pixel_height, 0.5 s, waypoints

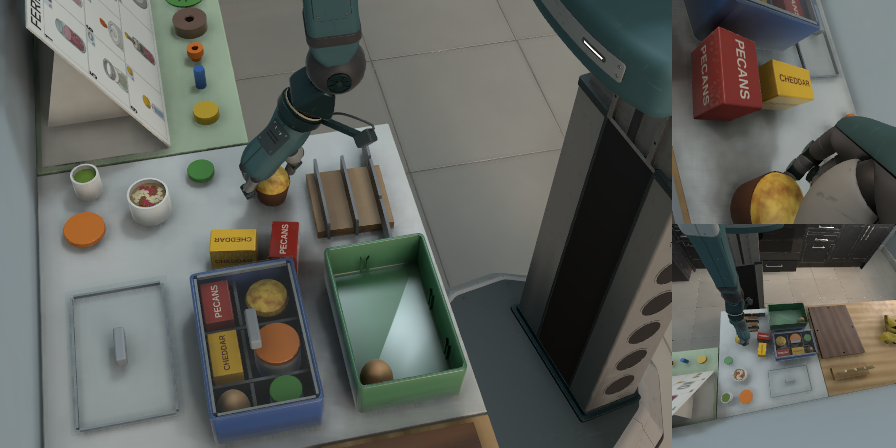R -91 1034 899, -4 94 34, -82 17 -55, 31, tips 16 15 124, 15 79 126, 6 43 67. Camera 1076, 0 78 62, 100 0 0

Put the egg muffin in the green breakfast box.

R269162077500500500484t499505499i501495499m500500500
